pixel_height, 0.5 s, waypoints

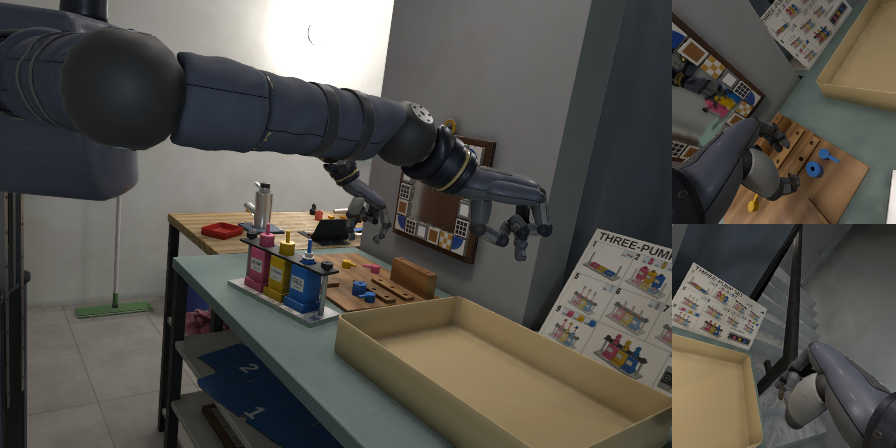R 256 160 666, 43 90 6, 90 -43 10, 0, tips 21 44 80, 18 47 124, 6 44 75, -10 40 66, -22 39 60. L 106 301 1234, 0 100 0, -99 0 -13, 43, tips 15 -18 124, 24 -75 125, 6 -76 125, -10 -40 66, -21 -39 59. Base. Camera 456, 3 22 97, 99 -12 0

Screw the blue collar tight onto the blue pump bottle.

R519252297t500500500i500501501m500500500r500500500l500499500 L363244133501437500501t500500500i500500500m500500500r500500499l500501500 B500500500
